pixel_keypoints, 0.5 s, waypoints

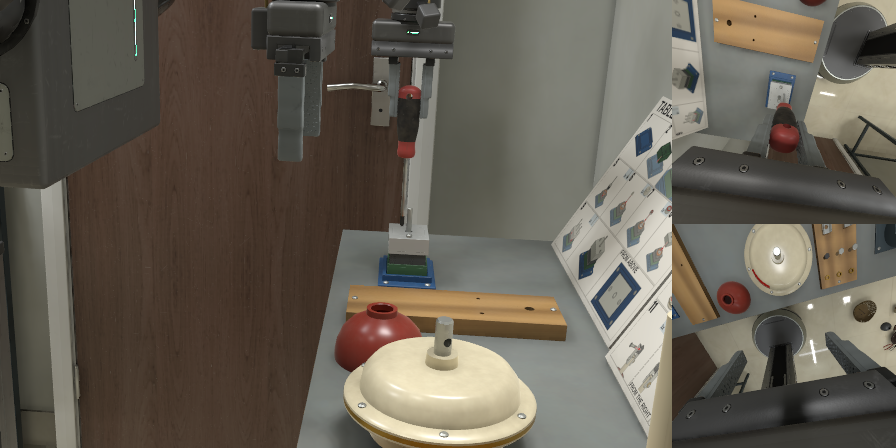R -33 -83 801, -4 96 29, -11 28 -95, 110. L 103 -163 1214, -4 96 29, -99 -7 9, 31. Base. Camera 444, 4 -96 -29

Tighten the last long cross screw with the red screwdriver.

R468167500 L585205492564334492593337493 B500500500
